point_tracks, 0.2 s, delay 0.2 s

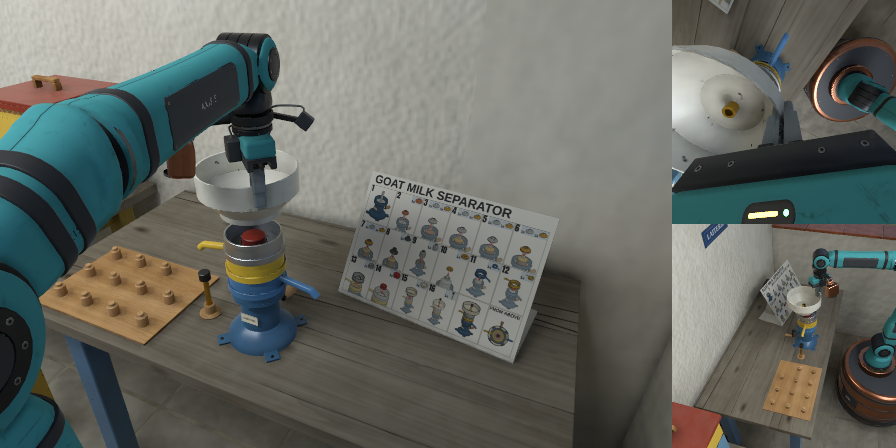R -131 -43 826, 1 87 49, 34 46 -82, 3. Camera 724, 0 -87 -50
0: (251.6, 129.8, 0.767)
1: (256.7, 194.9, 0.835)
2: (259.6, 200.5, 0.816)

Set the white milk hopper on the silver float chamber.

0: (253.0, 148.2, 0.754)
1: (258.0, 212.8, 0.822)
2: (260.6, 218.3, 0.805)
